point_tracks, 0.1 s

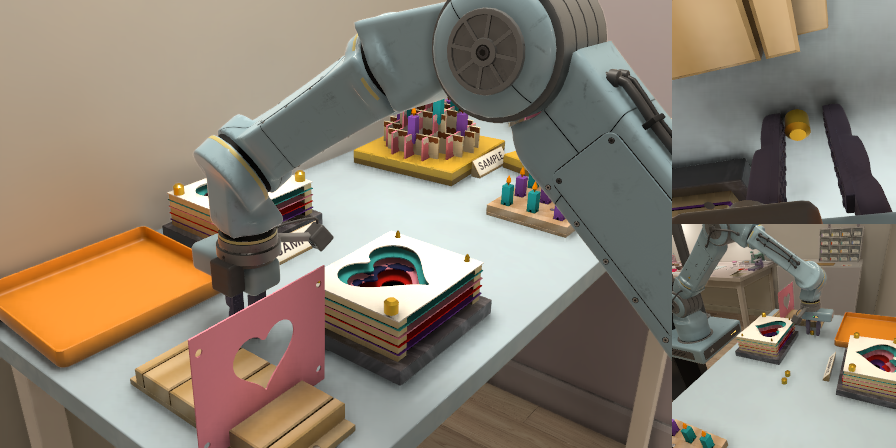R -93 114 826, 1 91 42, -75 -27 60, 24. Base. Camera 1264, -2 -91 -42
0: (246.6, 227.7, 0.775)
1: (266.8, 330.3, 0.813)
2: (240.4, 316.6, 0.839)
base: (0.000, 0.000, 0.000)

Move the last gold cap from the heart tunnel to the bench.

0: (247.8, 225.7, 0.773)
1: (268.1, 328.7, 0.810)
2: (241.5, 315.0, 0.837)
